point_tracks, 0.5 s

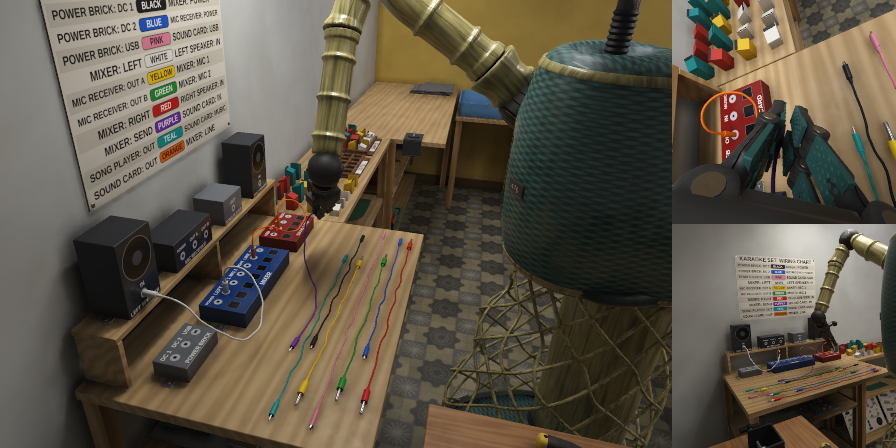R -38 -44 1412, -5 39 92, 63 73 -27, 9. Base. Camera 762, 2 -89 -46
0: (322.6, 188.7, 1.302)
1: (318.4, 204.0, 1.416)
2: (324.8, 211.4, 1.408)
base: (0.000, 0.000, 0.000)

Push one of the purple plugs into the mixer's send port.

0: (305.2, 180.3, 1.268)
1: (295.6, 209.1, 1.360)
2: (296.3, 215.7, 1.344)
